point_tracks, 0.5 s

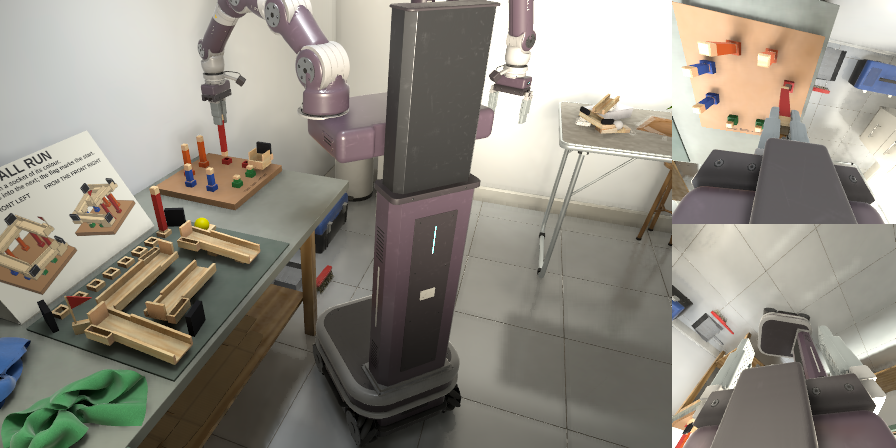R 531 -338 1453, 0 86 52, 69 37 -62, 94. L -382 -343 1539, 0 86 51, 37 -48 80, 15. Base. Camera 690, 0 -85 -52
0: (513.1, 75.0, 1.391)
1: (489.2, 110.2, 1.488)
2: (522.9, 118.5, 1.418)
10: (214.4, 82.1, 1.477)
11: (222.2, 117.4, 1.553)
12: (216.1, 120.6, 1.525)
base: (0.000, 0.000, 0.000)

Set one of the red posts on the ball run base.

0: (513.2, 75.0, 1.390)
1: (489.3, 110.2, 1.488)
2: (523.0, 118.6, 1.417)
10: (215.6, 83.1, 1.486)
11: (222.1, 118.6, 1.557)
12: (218.6, 120.5, 1.541)
base: (0.000, 0.000, -0.001)
